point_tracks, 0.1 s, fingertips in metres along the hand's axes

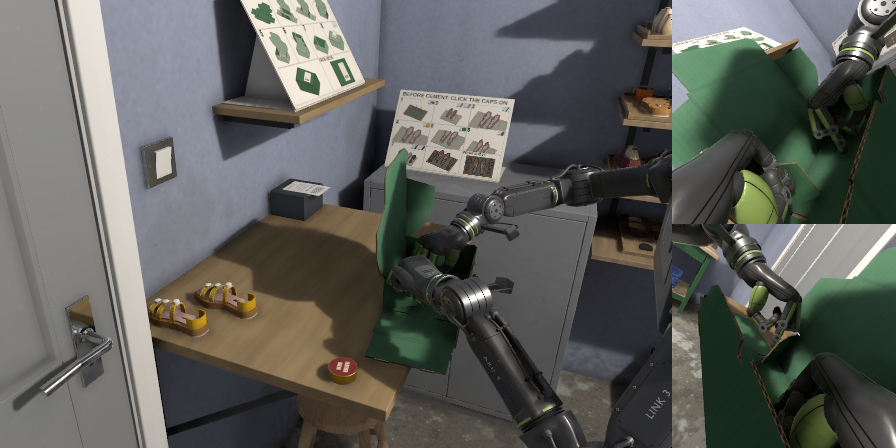R 198 129 1147, -36 92 14, -75 -20 -63, 0, tips 21 44 80, 17 48 125, 6 44 74, -10 41 66, -22 39 60. L 144 135 1050, -23 53 82, 31 84 -45, 0, tips 21 -44 80, 18 -45 124, 6 -43 75, -10 -40 66, -22 -38 60. Base. Camera 1515, 1 -91 -41
0: (447.7, 231.7, 1.130)
1: (429.1, 283.1, 1.154)
2: (423.2, 281.9, 1.141)
3 thumb: (0.021, 0.044, 0.080)
4 index: (0.017, 0.048, 0.125)
5 middle: (0.006, 0.044, 0.074)
6 ring: (-0.010, 0.041, 0.066)
7 little: (-0.022, 0.039, 0.060)
10: (430.1, 263.1, 0.951)
11: (409.5, 295.6, 1.045)
12: (405.7, 286.6, 1.054)
13 thumb: (0.021, -0.044, 0.080)
14 index: (0.018, -0.045, 0.124)
15 middle: (0.006, -0.043, 0.075)
16 ring: (-0.010, -0.040, 0.066)
17 little: (-0.022, -0.038, 0.060)
base: (0.000, 0.000, 0.000)

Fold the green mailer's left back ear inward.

0: (446.3, 240.3, 1.139)
1: (429.3, 291.2, 1.165)
2: (423.3, 290.5, 1.152)
3 thumb: (0.022, 0.045, 0.081)
4 index: (0.017, 0.047, 0.124)
6 ring: (-0.010, 0.040, 0.067)
7 little: (-0.023, 0.039, 0.060)
10: (433.5, 258.3, 0.965)
11: (408.0, 291.7, 1.055)
12: (403.2, 283.1, 1.063)
13 thumb: (0.022, -0.044, 0.080)
14 index: (0.017, -0.046, 0.124)
16 ring: (-0.010, -0.039, 0.067)
17 little: (-0.022, -0.039, 0.061)
